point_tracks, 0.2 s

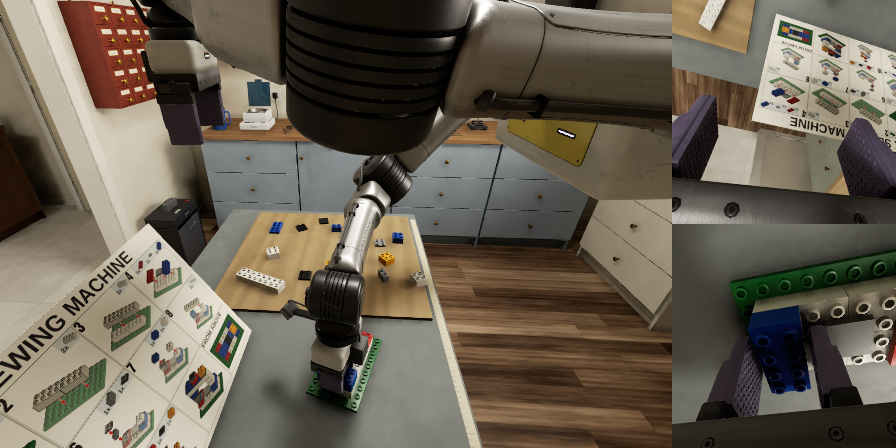R 3 257 562, 0 87 50, 38 -46 80, 40. L -191 -139 453, 0 87 50, 3 50 -86, 94. Base. Camera 549, 0 -87 -50
0: (336.4, 321.3, 0.502)
1: (329.8, 385.4, 0.538)
2: (342.6, 356.9, 0.586)
10: (177.7, 23.7, 0.393)
11: (183.6, 135.0, 0.403)
12: (211.0, 115.5, 0.502)
base: (0.000, 0.000, 0.000)

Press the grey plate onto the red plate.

0: (336.5, 312.9, 0.496)
1: (329.4, 379.3, 0.530)
2: (343.2, 349.2, 0.581)
10: (177.7, 23.9, 0.393)
11: (183.7, 135.2, 0.404)
12: (211.0, 115.7, 0.502)
